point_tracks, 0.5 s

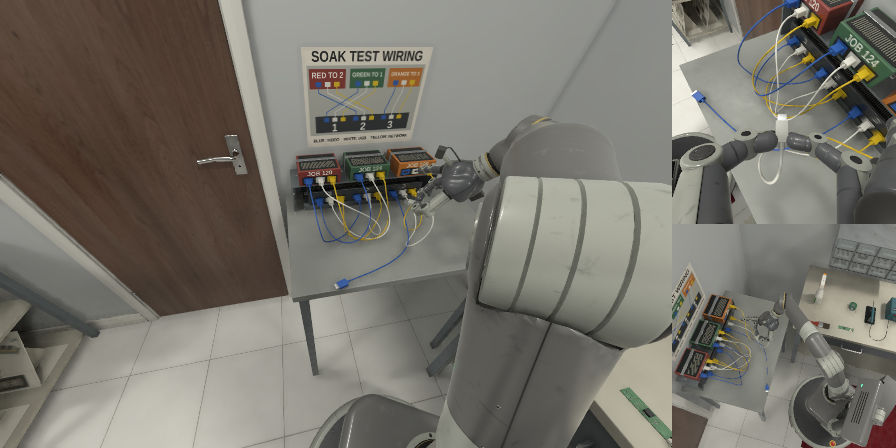R 229 -61 642, -57 35 75, 42 -66 63, 10, tips 0 -20 157, 30 126 155, 0 13 160, -30 126 156. Base. Head 17 41. Camera 558, 1 -74 -67
0: (455.5, 181.3, 0.552)
1: (413.9, 204.8, 0.633)
2: (416.0, 198.6, 0.651)
3: (0.000, -0.020, 0.157)
4: (0.030, 0.126, 0.155)
5: (0.000, 0.013, 0.160)
6: (-0.030, 0.126, 0.156)
base: (0.000, 0.000, 0.000)
head: (0.289, 0.721)

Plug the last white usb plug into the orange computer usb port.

0: (464.6, 174.7, 0.584)
1: (426.4, 192.9, 0.683)
2: (429.6, 189.9, 0.693)
3: (0.000, -0.001, 0.147)
5: (0.000, -0.015, 0.140)
6: (-0.030, 0.127, 0.155)
